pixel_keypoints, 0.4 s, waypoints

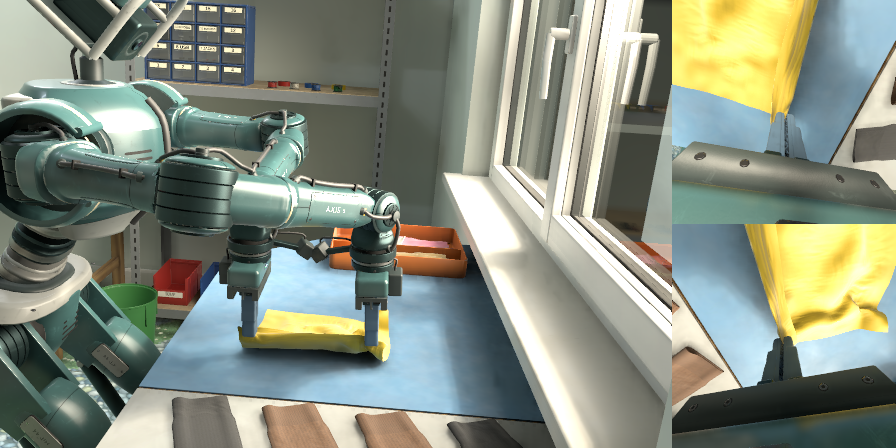R 56 176 1027, 0 94 34, 8 -34 94, 2. L -136 163 1036, -5 94 33, -8 32 -94, 2. Base. Camera 1242, 6 -96 -28

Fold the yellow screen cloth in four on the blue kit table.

R535560499534671500534662496 L413547499411656500414649496 B500500500
